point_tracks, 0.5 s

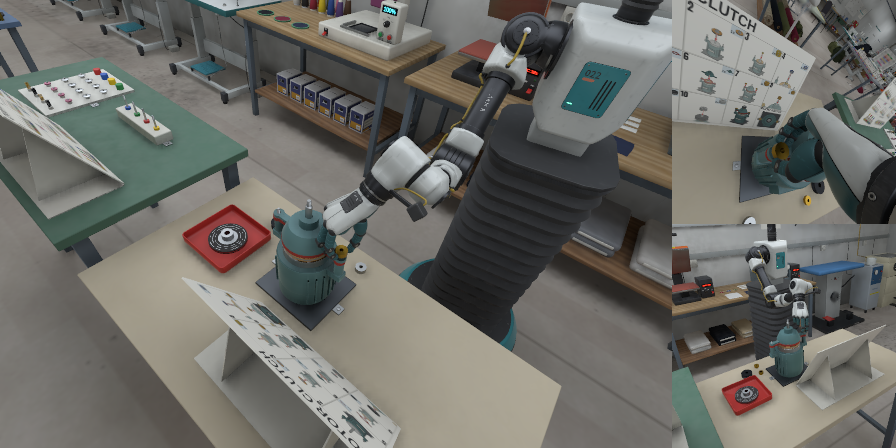R 11 54 713, -8 70 71, -94 19 -29, 22, tips 14 27 125, 24 64 125, 6 65 125, -10 43 56, -22 42 51. Base. Camera 770, 8 -70 -71
0: (346.4, 207.1, 0.627)
1: (349.7, 246.9, 0.719)
2: (330.8, 251.3, 0.707)
3: (0.014, 0.027, 0.125)
4: (0.024, 0.064, 0.125)
5: (0.006, 0.065, 0.125)
6: (-0.010, 0.043, 0.056)
7: (-0.022, 0.042, 0.051)
base: (0.000, 0.000, 0.000)

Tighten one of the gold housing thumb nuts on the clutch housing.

0: (346.2, 207.9, 0.626)
1: (356.5, 241.0, 0.733)
2: (323.0, 259.2, 0.691)
3: (0.015, 0.005, 0.124)
4: (0.024, 0.088, 0.125)
5: (0.006, 0.088, 0.125)
6: (-0.010, 0.040, 0.064)
7: (-0.022, 0.040, 0.055)
